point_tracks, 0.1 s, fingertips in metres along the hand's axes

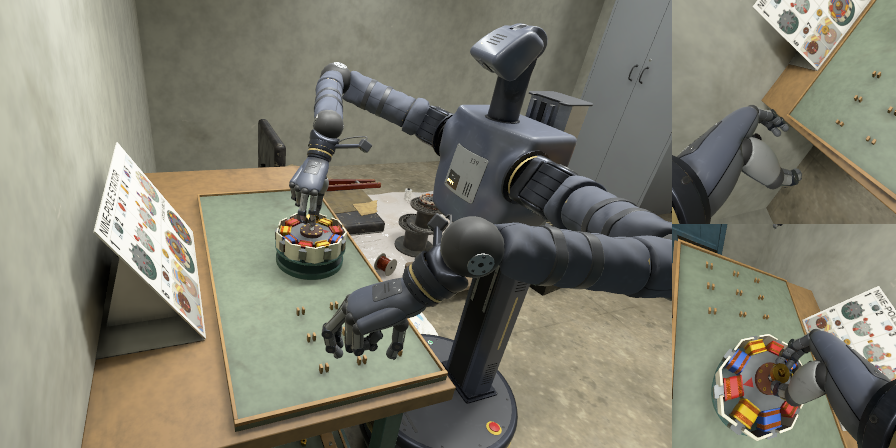R -56 -18 1029, -9 87 48, -34 43 -84, 24, tips 15 27 124, 24 65 126, 5 65 125, -10 42 56, -22 42 51. L 42 179 621, -9 87 48, 100 10 0, 62, tips 15 -8 124, 24 -85 125, 6 -85 125, -10 -40 66, -21 -39 60. Base. Camera 628, 9 -87 -48
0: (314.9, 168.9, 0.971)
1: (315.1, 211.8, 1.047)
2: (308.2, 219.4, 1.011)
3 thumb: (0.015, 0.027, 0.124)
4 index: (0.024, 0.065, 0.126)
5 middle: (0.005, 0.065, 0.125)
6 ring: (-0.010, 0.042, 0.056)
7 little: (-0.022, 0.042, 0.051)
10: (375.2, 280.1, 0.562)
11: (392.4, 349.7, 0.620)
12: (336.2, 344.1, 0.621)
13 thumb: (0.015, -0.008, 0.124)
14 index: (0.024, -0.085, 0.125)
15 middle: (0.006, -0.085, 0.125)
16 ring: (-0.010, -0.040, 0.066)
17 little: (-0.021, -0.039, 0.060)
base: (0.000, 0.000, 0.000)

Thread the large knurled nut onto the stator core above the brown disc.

0: (314.5, 170.1, 0.973)
1: (313.6, 214.0, 1.043)
2: (309.0, 219.1, 1.019)
3 thumb: (0.017, 0.046, 0.119)
4 index: (0.022, 0.055, 0.123)
5 middle: (0.005, 0.057, 0.121)
6 ring: (-0.011, 0.042, 0.056)
7 little: (-0.021, 0.041, 0.051)
10: (375.2, 280.0, 0.563)
11: (392.5, 349.6, 0.621)
12: (336.1, 343.9, 0.621)
17 little: (-0.021, -0.039, 0.059)
